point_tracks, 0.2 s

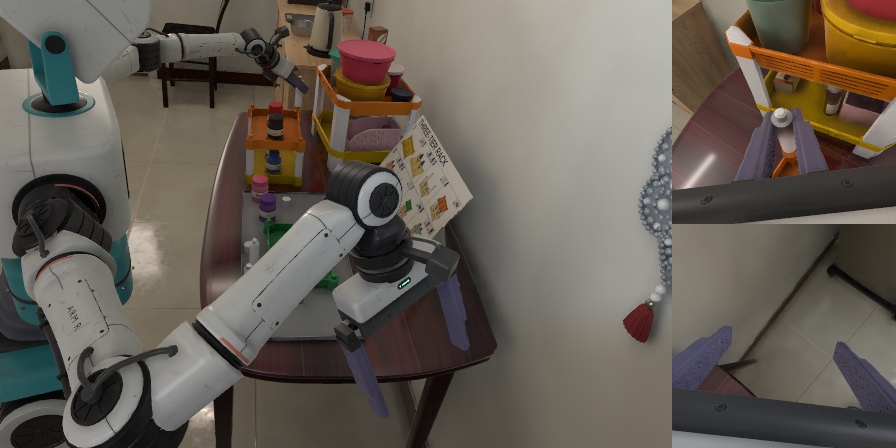R 106 183 659, 30 83 47, -78 50 -38, 128. L -109 -429 1659, 46 25 85, 71 47 -53, 20. Base. Camera 1626, 12 -81 -58
0: (396.0, 296.5, 0.603)
1: (460.5, 335.8, 0.687)
2: (375.0, 407.3, 0.631)
10: (279.1, 67.5, 1.557)
11: (304.6, 88.8, 1.648)
12: (295.9, 84.5, 1.670)
base: (0.000, 0.000, 0.000)

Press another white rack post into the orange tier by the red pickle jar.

0: (396.0, 296.7, 0.603)
1: (460.5, 336.0, 0.687)
2: (375.0, 407.5, 0.631)
10: (279.1, 67.8, 1.557)
11: (303.4, 88.6, 1.652)
12: (297.1, 85.4, 1.667)
